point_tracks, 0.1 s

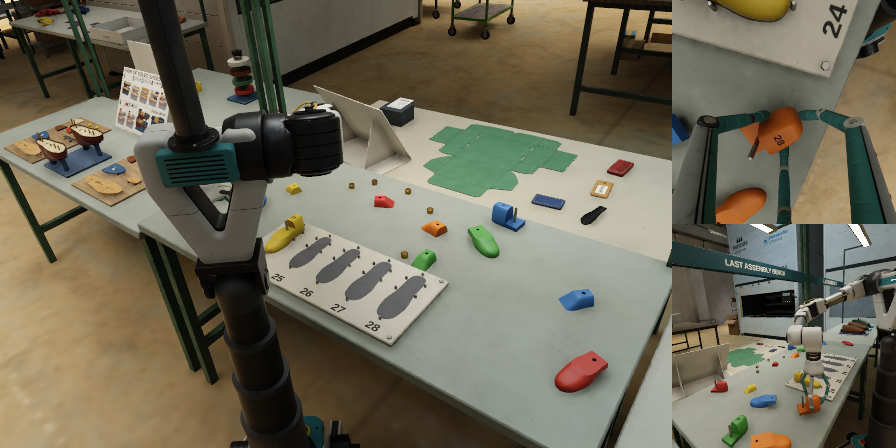R -350 39 1625, 10 82 57, -81 40 -43, 50, tips 0 -31 199, 26 16 199, -29 17 199. Base. Camera 954, -10 -82 -57
0: (213.0, 203.2, 1.557)
1: (232.2, 231.1, 1.640)
2: (211.7, 240.4, 1.610)
3: (0.000, -0.031, 0.199)
4: (0.026, 0.016, 0.199)
5: (-0.029, 0.017, 0.199)
base: (0.000, 0.000, 0.000)

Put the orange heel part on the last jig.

0: (218.5, 190.1, 1.526)
1: (235.1, 219.9, 1.608)
2: (219.7, 227.9, 1.581)
3: (0.000, -0.017, 0.195)
4: (0.010, 0.006, 0.194)
5: (-0.012, 0.005, 0.194)
